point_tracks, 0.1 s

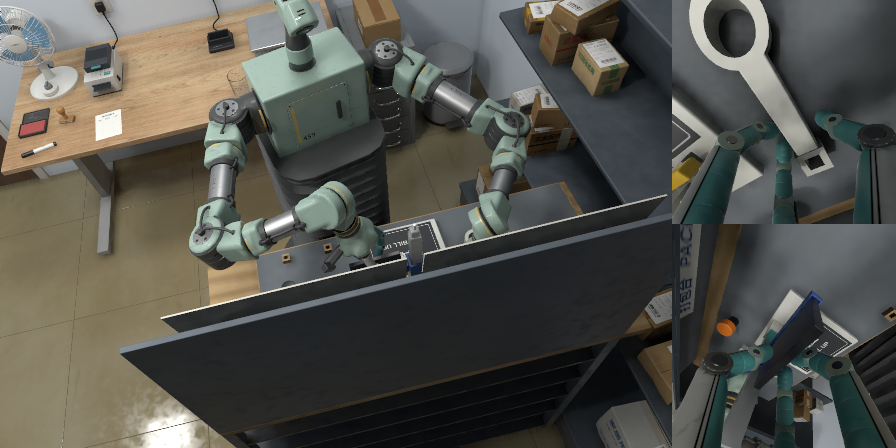R 87 80 1229, 41 49 77, -26 -75 61, 19, tips 0 -22 146, 10 10 146, -13 9 145. L 370 127 1388, 12 57 82, 99 -14 -5, 34, tips 0 47 147, 13 -7 147, -12 -7 147. Base. Camera 2137, -12 -56 -82
0: (352.6, 232.7, 1.137)
1: (375.4, 264.4, 1.217)
2: (370.3, 251.1, 1.241)
3: (0.000, -0.022, 0.146)
4: (0.010, 0.010, 0.146)
5: (-0.013, 0.009, 0.145)
10: (482.4, 247.4, 1.291)
11: (488.2, 270.4, 1.387)
12: (467.3, 273.3, 1.390)
13: (0.000, 0.047, 0.147)
14: (0.013, -0.007, 0.147)
15: (-0.012, -0.007, 0.147)
base: (0.000, 0.000, 0.000)

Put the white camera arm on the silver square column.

0: (339.0, 227.6, 1.117)
1: (366.0, 266.8, 1.185)
2: (354.2, 241.2, 1.233)
3: (0.000, -0.037, 0.146)
4: (0.031, 0.019, 0.146)
5: (-0.030, 0.017, 0.147)
10: (482.1, 247.3, 1.291)
11: (486.0, 270.6, 1.388)
12: (469.0, 272.9, 1.390)
13: (0.000, 0.042, 0.147)
14: (0.008, -0.004, 0.147)
15: (-0.007, -0.004, 0.147)
